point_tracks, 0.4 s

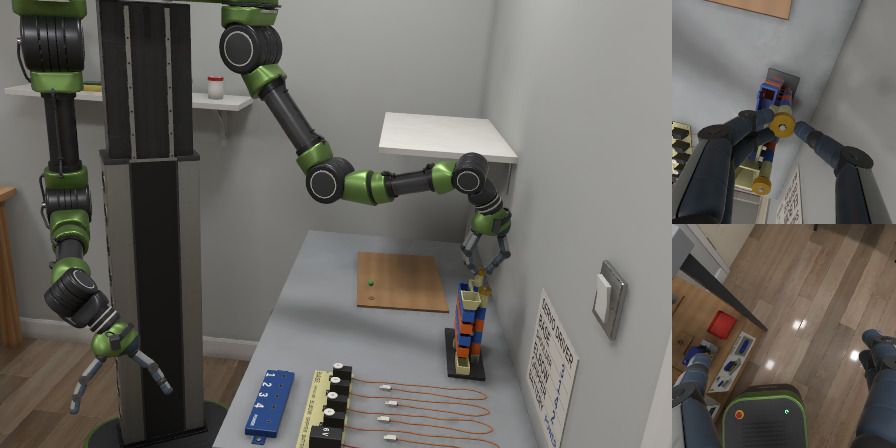R -420 347 1206, 17 98 -14, -90 9 -42, 126, tips 0 -88 137, 12 87 139, -12 87 139. L 344 103 1448, -12 94 32, 99 9 11, 20, tips 0 19 144, 12 -19 147, -12 -17 146. Base. Camera 1556, 5 -94 -33
0: (114.2, 338.1, 1.222)
1: (159.3, 391.5, 1.237)
2: (81.3, 407.4, 1.175)
3: (0.000, -0.088, 0.137)
4: (0.012, 0.087, 0.139)
5: (-0.012, 0.087, 0.139)
10: (490.9, 218.7, 1.409)
11: (488.9, 267.2, 1.450)
12: (472.5, 265.9, 1.446)
13: (0.000, 0.019, 0.144)
14: (0.012, -0.019, 0.147)
15: (-0.012, -0.017, 0.146)
base: (0.000, 0.000, 0.000)

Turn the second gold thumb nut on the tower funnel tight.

0: (114.4, 337.9, 1.223)
1: (159.4, 391.3, 1.237)
2: (81.4, 407.3, 1.175)
5: (-0.012, 0.088, 0.138)
10: (491.0, 218.5, 1.409)
11: (493.2, 267.4, 1.451)
12: (468.4, 265.3, 1.445)
13: (0.000, 0.029, 0.145)
14: (0.012, -0.028, 0.146)
15: (-0.012, -0.031, 0.146)
